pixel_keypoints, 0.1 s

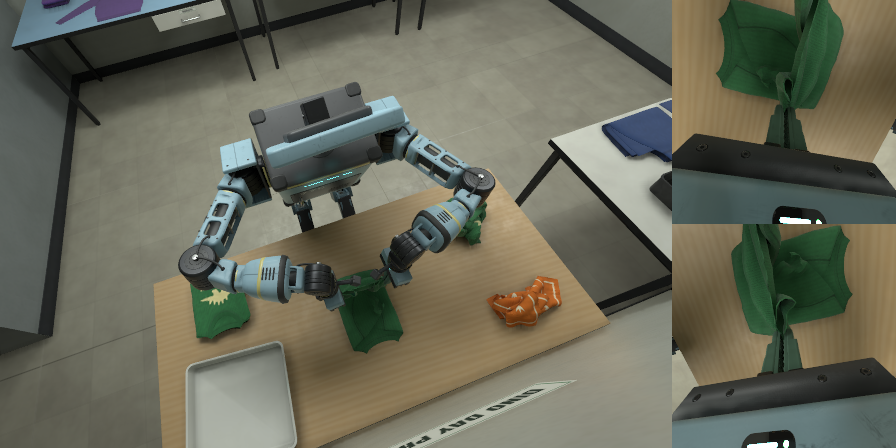R 10 226 973, 27 40 88, 33 82 -47, 3. L 164 178 992, -12 54 83, -32 -82 48, 3. Base. Camera 1131, -7 -49 -87

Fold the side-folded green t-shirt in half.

R495610495505615496506621501 L564575495552591495553597501
